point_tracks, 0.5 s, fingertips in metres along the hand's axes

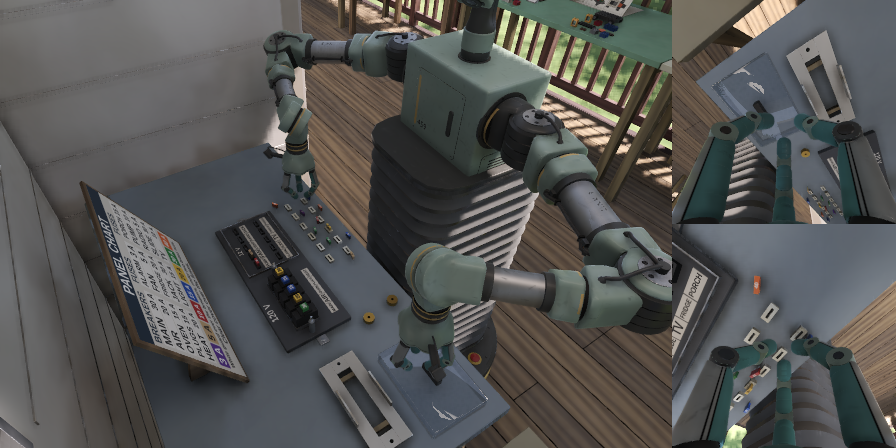R -103 -93 1314, 1 72 69, 76 -45 47, 20, tips 0 -18 146, 15 9 147, -15 9 146. L 148 243 816, 0 72 69, -85 37 -38, 27, tips 0 22 147, 19 -11 147, -19 -11 147. Base. Camera 901, -1 -72 -69
0: (296.9, 157.0, 1.231)
1: (294.1, 193.8, 1.305)
2: (305.0, 188.1, 1.324)
3 thumb: (0.000, -0.018, 0.146)
4 index: (0.015, 0.009, 0.147)
5 middle: (-0.015, 0.009, 0.146)
10: (426.2, 319.1, 0.733)
11: (406.7, 363.6, 0.807)
12: (427.2, 351.0, 0.825)
13 thumb: (0.000, 0.022, 0.147)
14 index: (0.019, -0.011, 0.147)
15 middle: (-0.019, -0.011, 0.147)
base: (0.000, 0.000, 0.000)

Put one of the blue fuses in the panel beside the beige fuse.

0: (305.0, 154.9, 1.270)
1: (302.2, 191.0, 1.343)
2: (312.6, 185.2, 1.362)
5 middle: (-0.015, 0.009, 0.147)
10: (425.9, 318.9, 0.733)
11: (406.5, 363.3, 0.807)
12: (426.9, 350.8, 0.825)
15 middle: (-0.018, -0.011, 0.147)
